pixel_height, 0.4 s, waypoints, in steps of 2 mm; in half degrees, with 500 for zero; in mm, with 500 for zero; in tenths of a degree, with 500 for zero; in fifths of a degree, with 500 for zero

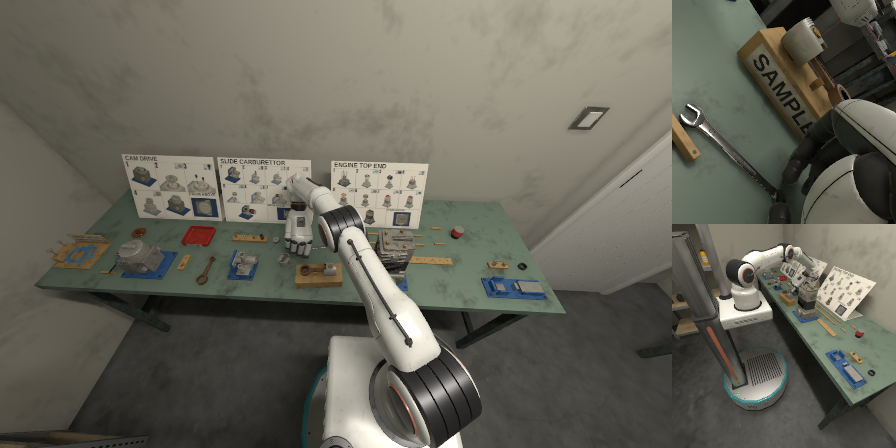R -153 830 552, -22 97 -10, 24 -4 -97, 11, tips 24 44 155, 25 90 157, 9 62 105, -14 57 94, -30 55 84. Base. Head 3 49. Camera 1632, 0 76 65, 100 0 0

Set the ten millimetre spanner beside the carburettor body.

R309247405502503485500t500500500i500500500m500500500r500500500l500500500 B500500500 E501500
